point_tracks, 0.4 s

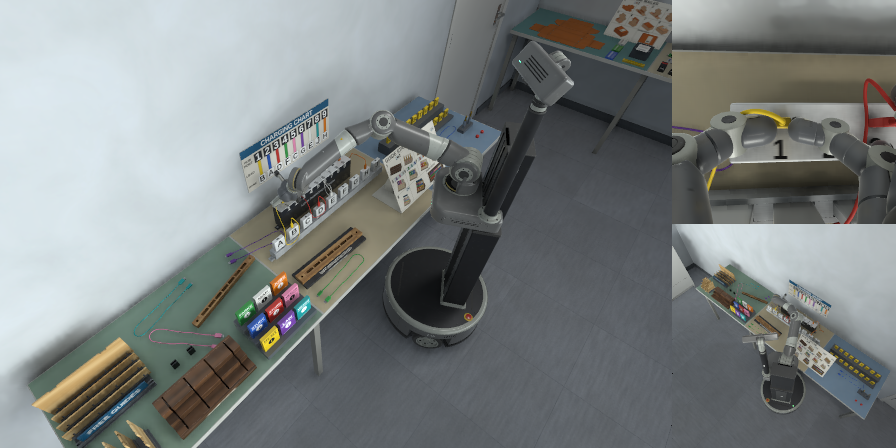R -246 -119 1789, -37 21 91, 70 -58 42, 8, tips 0 -18 158, 30 98 175, 0 13 161, -30 97 175. Base. Camera 1442, 0 -65 -76
0: (288.6, 189.8, 1.680)
1: (279.6, 198.9, 1.783)
2: (284.2, 195.6, 1.795)
3: (0.000, -0.018, 0.158)
4: (0.030, 0.098, 0.175)
5: (0.000, 0.013, 0.161)
6: (-0.030, 0.097, 0.175)
base: (0.000, 0.000, 0.000)

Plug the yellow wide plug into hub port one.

0: (288.5, 189.1, 1.680)
1: (280.2, 197.8, 1.784)
2: (283.5, 195.5, 1.793)
3: (0.000, -0.003, 0.150)
4: (0.030, 0.096, 0.176)
5: (0.000, -0.010, 0.146)
6: (-0.030, 0.094, 0.176)
